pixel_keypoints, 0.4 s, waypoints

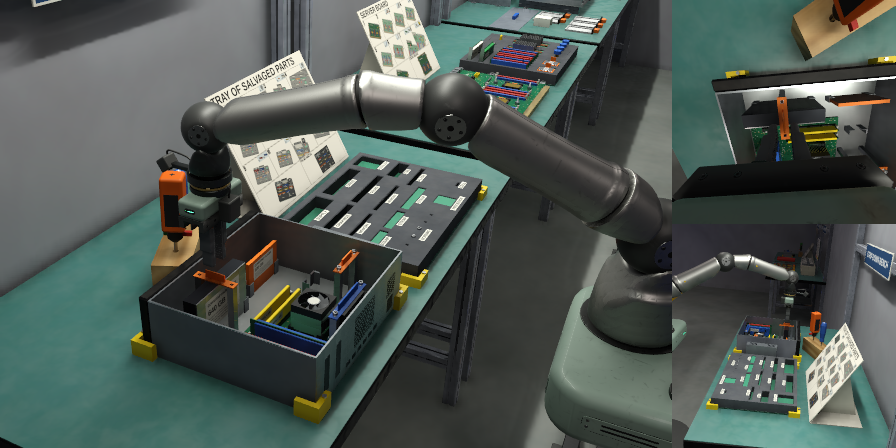R -200 50 1223, -3 87 49, 44 -43 79, 18. Base. Camera 800, 3 -87 -49

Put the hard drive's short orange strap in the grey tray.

R376474514373577513386561513
